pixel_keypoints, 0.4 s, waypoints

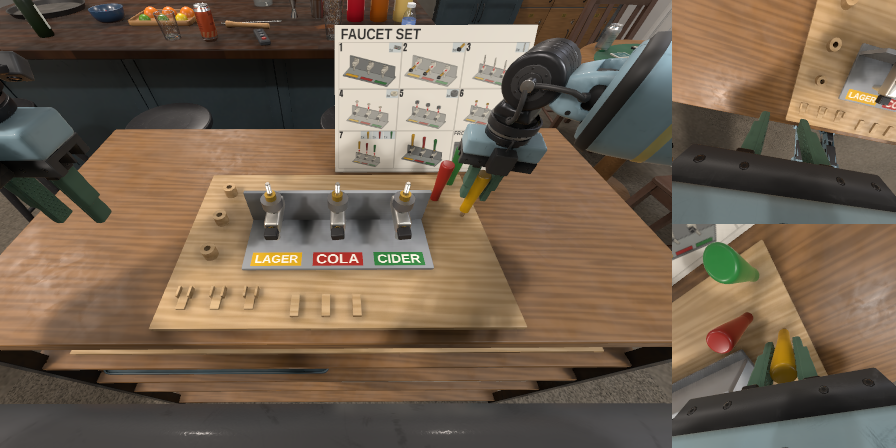R 262 -61 507, 0 63 78, 97 20 -16, 25. L -317 -16 328, 0 63 78, 100 0 0, 40. Base. Head 0 51. Camera 437, 0 -63 -78

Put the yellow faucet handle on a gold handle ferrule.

R619262241585389286598388303 L144344499267479500219479500 B500500500
